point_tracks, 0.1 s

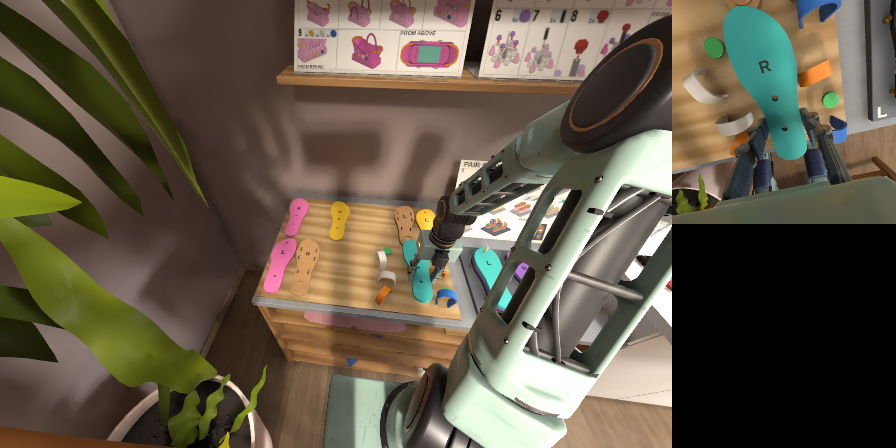R 270 164 717, 0 69 72, 99 9 -8, 55. Base. Camera 715, 0 -70 -72
0: (433.0, 252.2, 0.630)
1: (409.0, 273.9, 0.720)
2: (433.4, 276.5, 0.714)
base: (0.000, 0.000, 0.000)

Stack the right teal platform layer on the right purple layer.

0: (450.5, 245.1, 0.605)
1: (424.7, 268.8, 0.694)
2: (447.0, 271.1, 0.689)
